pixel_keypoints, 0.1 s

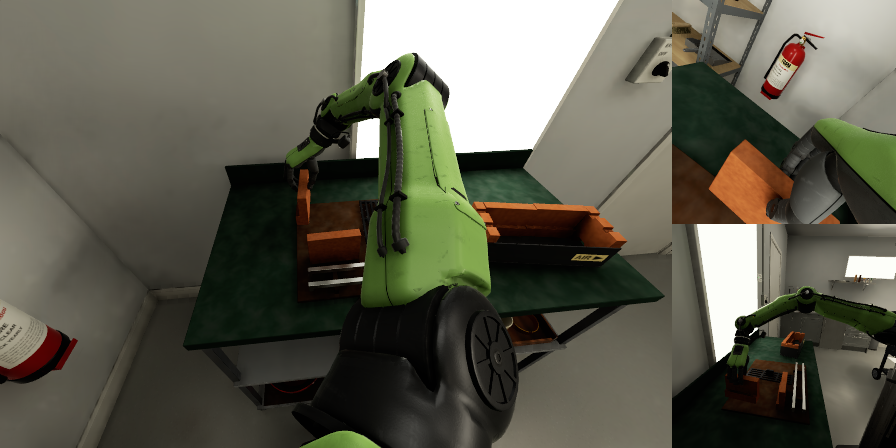R -95 -110 750, -1 71 70, -98 13 -14, 19, tips 17 29 124, 20 64 125, 4 62 125, -12 60 122. Base. Head -60 45. Camera 600, 0 -71 -70

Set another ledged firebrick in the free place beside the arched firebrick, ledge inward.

R461371471470430474462432476t500530488i500486496m500491497r501496498 B500500500
